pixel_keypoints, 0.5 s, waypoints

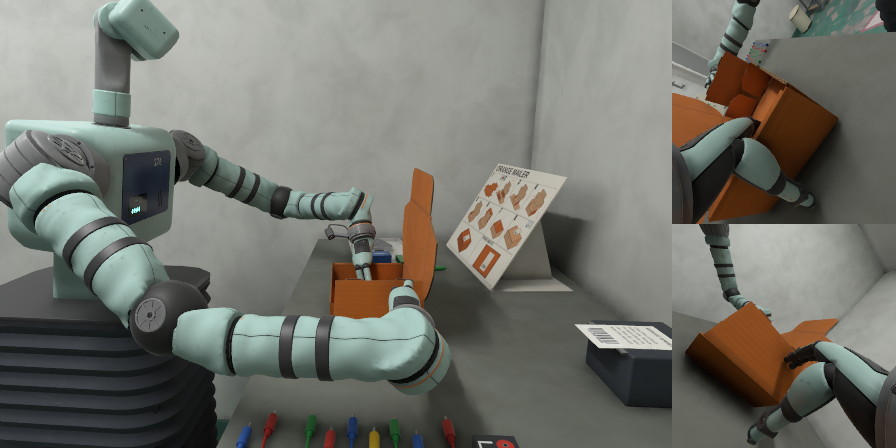R 100 153 692, 13 55 83, 13 -84 54, 81, tips 13 -10 103, 18 89 104, 4 89 105. L 71 150 1013, 21 95 21, 2 -22 97, 74, tips 12 2 105, 17 -87 105, 3 -82 105. Base. Camera 368, 0 -98 -20

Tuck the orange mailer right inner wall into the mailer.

R557579599557669592560585583t500502501i500496501m500498500 L520528500529590506532617500t500505499i501504501m500496500 B500500500
